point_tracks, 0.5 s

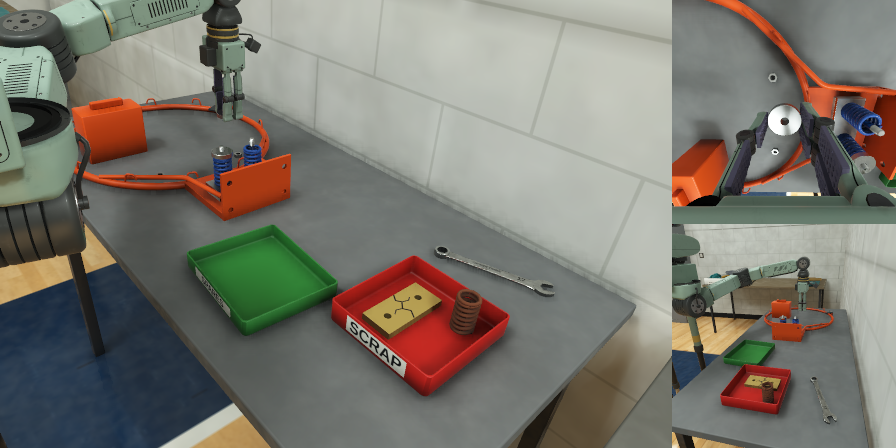R -240 -253 1107, -8 83 55, 66 45 -60, 40. Base. Camera 536, 7 -84 -54
0: (222.7, 51.1, 1.041)
1: (218.1, 102.8, 1.125)
2: (232.5, 111.5, 1.089)
base: (0.000, 0.000, 0.000)

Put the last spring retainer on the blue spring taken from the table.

0: (244.5, 51.4, 0.951)
1: (238.6, 108.4, 1.032)
2: (253.5, 116.9, 0.999)
